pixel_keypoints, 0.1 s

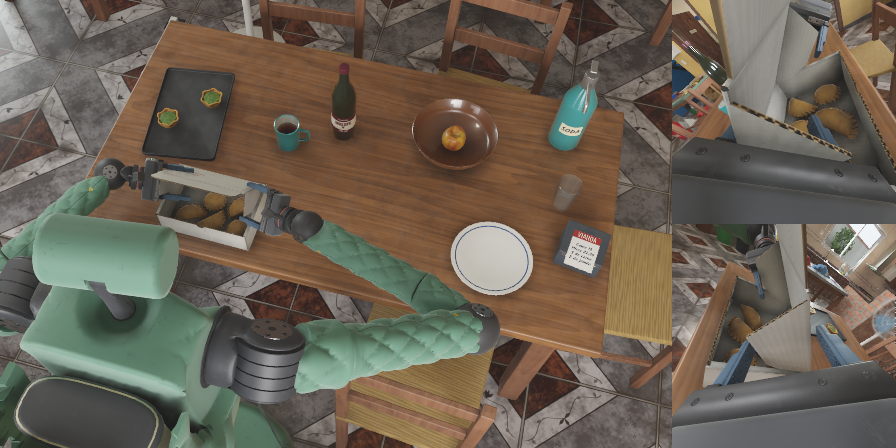R -239 -60 1955, -80 -34 50, 24 -94 -24, 86. L -415 -112 2005, 96 12 25, -18 96 23, 69. Base. Camera 1809, 0 -50 -87

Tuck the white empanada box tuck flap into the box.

R458487480420496481428439485 L309431500351460499354419501 B500500501
